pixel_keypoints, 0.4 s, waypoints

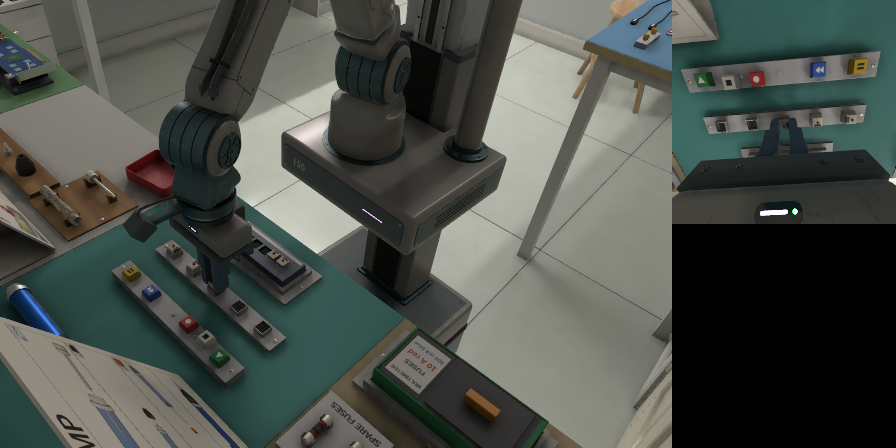R -163 73 758, -7 74 67, -73 -50 46, 13. Camera 610, 7 -74 -67

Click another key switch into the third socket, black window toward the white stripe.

R372476496385584498373568494
